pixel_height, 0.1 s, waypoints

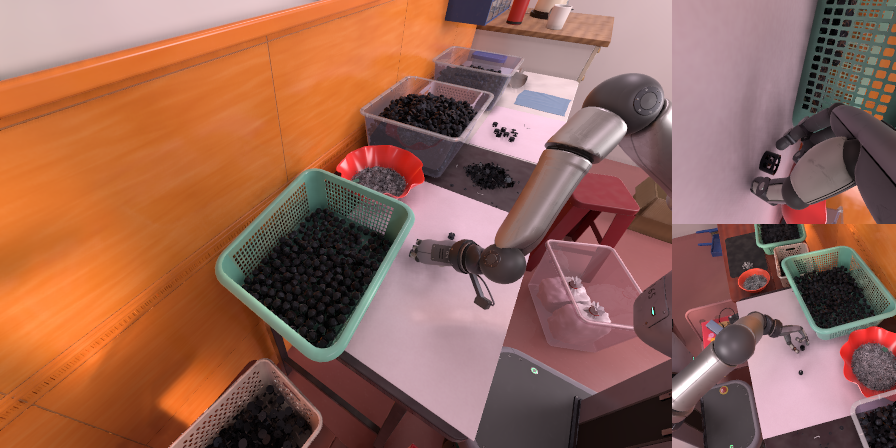R 208 542 437, 12 71 70, -99 0 16, 21, tips 13 16 105, 13 63 105, 5 36 63, -8 34 56. Camera 556, 0 71 70, 100 0 0

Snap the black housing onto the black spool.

R424252014500500500491t500506500i500490500m500500500r500500499
